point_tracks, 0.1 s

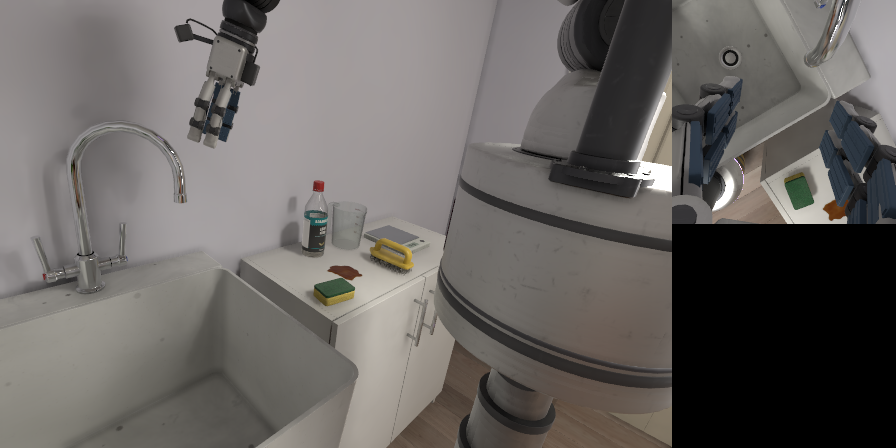R -232 -171 664, -38 87 31, -4 -35 94, 75. Camera 509, 10 -93 -34
0: (228.7, 65.6, 0.627)
1: (202.2, 133.8, 0.619)
2: (216.7, 128.3, 0.708)

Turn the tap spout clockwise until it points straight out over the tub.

0: (220.7, 70.5, 0.660)
1: (194.7, 134.5, 0.649)
2: (203.9, 128.7, 0.734)
